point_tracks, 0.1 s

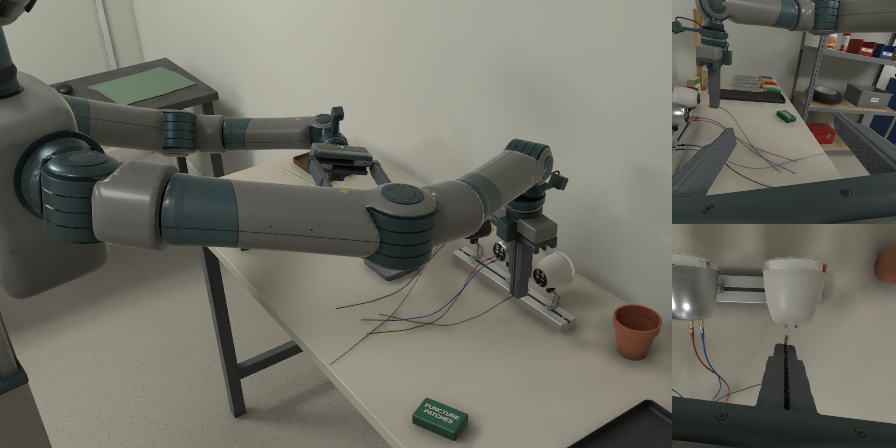R 337 120 1367, 7 86 51, 42 43 -80, 2. L 52 -58 1504, 30 58 -75, -92 -4 -40, 128. Camera 912, -7 -86 -50
0: (521.2, 232.4, 1.307)
1: (514.1, 285.0, 1.376)
2: (521.5, 291.0, 1.359)
10: (342.0, 163.3, 1.595)
11: (326.9, 192.2, 1.475)
12: (392.7, 196.3, 1.534)

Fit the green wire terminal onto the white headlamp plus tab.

0: (523.9, 226.7, 1.303)
1: (516.0, 280.4, 1.371)
2: (523.7, 285.5, 1.355)
10: (342.1, 163.3, 1.595)
11: (326.9, 192.2, 1.475)
12: (392.7, 196.3, 1.534)
